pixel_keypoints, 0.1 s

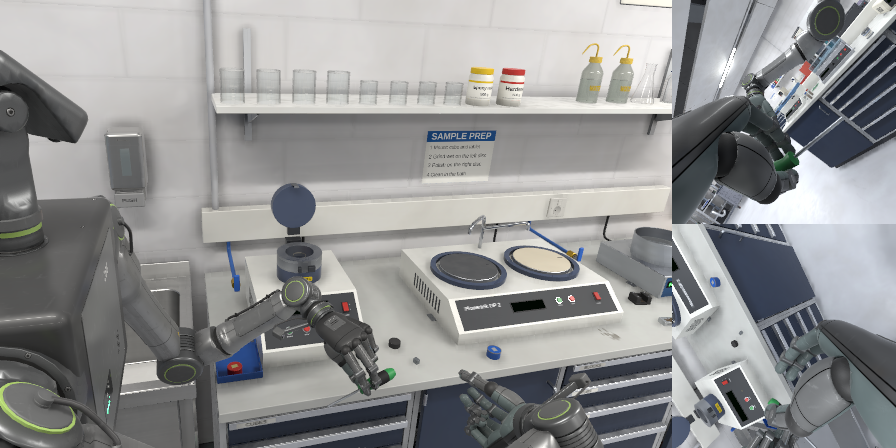R 251 309 947, -56 -33 76, 27 80 54, 42, tips 18 26 148, 28 86 149, 8 86 149, -11 48 79, -25 47 71. L 60 336 1053, 49 87 2, -40 21 89, 17, tips 18 -40 148, 28 -74 149, 7 -75 149, -12 -50 67, -26 -49 61. Camera 902, 5 -92 -38

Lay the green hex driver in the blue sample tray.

R684803500629727500633757500t500500500i500500500m500500500r500500500l500500500 L473665522490737529496739544t501483494i499508498m500508497r500500500l500500500
